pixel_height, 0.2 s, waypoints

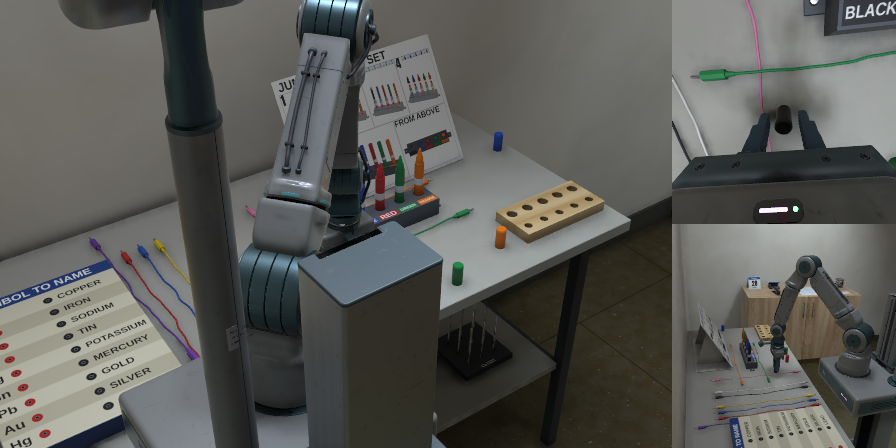R -10 1025 1287, -1 100 -1, 84 1 54, 37. Base. Camera 1055, -1 58 82, 100 2 0

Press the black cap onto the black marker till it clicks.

R343275026500500500500 B500500500
